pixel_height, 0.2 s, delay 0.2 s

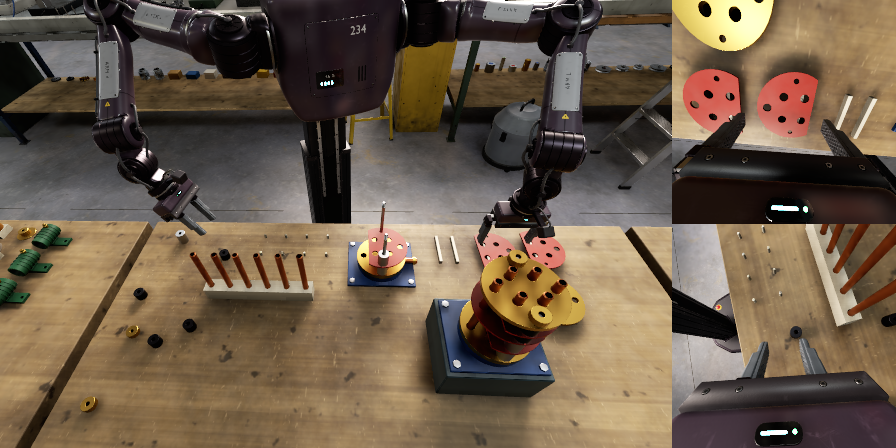R -376 627 575, 49 86 -11, -22 0 -98, 44. L 412 665 530, 0 100 7, -100 0 3, 110. Base. Camera 736, -3 75 67, 100 4 0

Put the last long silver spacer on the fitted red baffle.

R177222087501505500500 L504237070 B500500500
